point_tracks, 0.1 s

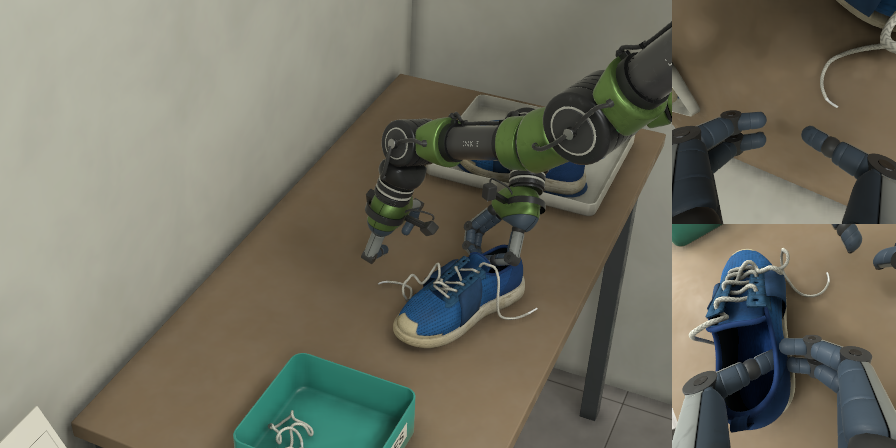R 236 65 1877, -56 81 18, -49 -50 72, 1, tips 0 -11 128, 12 4 130, -12 9 132. L 96 28 1907, 8 46 89, -58 74 -33, 34, tips 0 26 130, 12 -25 131, -12 -25 131. Base. Camera 1213, -1 -81 -59
0: (518.3, 203.8, 1.856)
1: (479.5, 265.0, 1.870)
2: (472.4, 258.6, 1.885)
3: (0.000, -0.011, 0.128)
4: (0.012, 0.004, 0.130)
5: (-0.012, 0.009, 0.132)
10: (388.7, 206.6, 1.800)
11: (382.2, 251.6, 1.898)
12: (400.2, 227.9, 1.915)
13: (0.000, 0.026, 0.130)
14: (0.012, -0.025, 0.131)
15: (-0.012, -0.025, 0.131)
base: (0.000, 0.000, 0.000)

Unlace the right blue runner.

0: (520.0, 207.3, 1.859)
1: (480.1, 267.7, 1.873)
2: (473.2, 261.3, 1.887)
3: (0.000, 0.004, 0.118)
4: (0.012, -0.005, 0.122)
5: (-0.012, -0.006, 0.122)
10: (390.6, 204.5, 1.798)
11: (384.0, 249.8, 1.895)
12: (402.1, 225.9, 1.913)
14: (0.012, -0.026, 0.131)
15: (-0.012, -0.025, 0.130)
